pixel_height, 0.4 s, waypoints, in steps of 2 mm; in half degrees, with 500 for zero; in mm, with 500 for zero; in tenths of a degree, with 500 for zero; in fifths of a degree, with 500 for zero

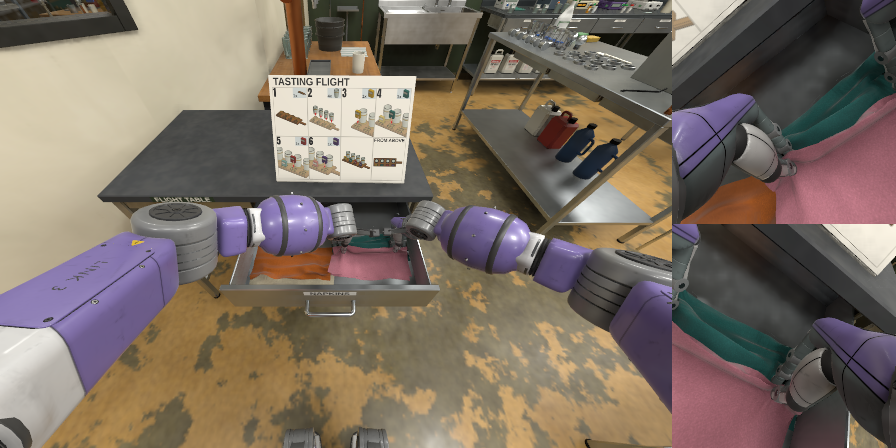R 184 581 401, 0 99 -13, 0 13 99, 0, tips 15 34 124, 21 47 124, 4 45 124, -13 47 121. L 23 580 396, 1 99 -14, 0 -14 -99, 0, tips 15 -36 125, 22 -50 125, 5 -48 126, -12 -47 122. Base. Head 0 50. Camera 1330, 0 77 64, 100 0 0

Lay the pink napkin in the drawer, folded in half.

R394244374500500500501t501508498i499495498m501500500r500500500 L342245374500500500500t502485495i499508497m500504498r500500500 B500500500
